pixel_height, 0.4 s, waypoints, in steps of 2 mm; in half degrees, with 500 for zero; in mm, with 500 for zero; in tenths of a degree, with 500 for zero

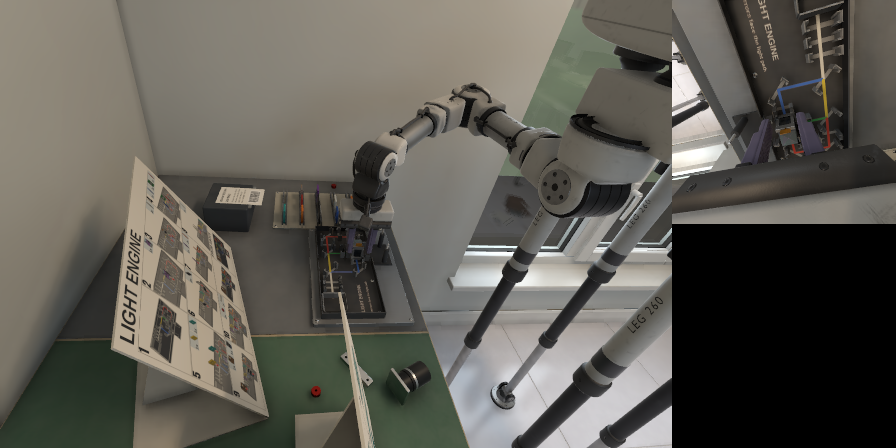R 107 527 617, 0 100 1, -100 0 -9, 35. Base. Camera 1389, 6 60 80, 100 -10 0

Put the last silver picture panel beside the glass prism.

R348218452500533500500 B500500500
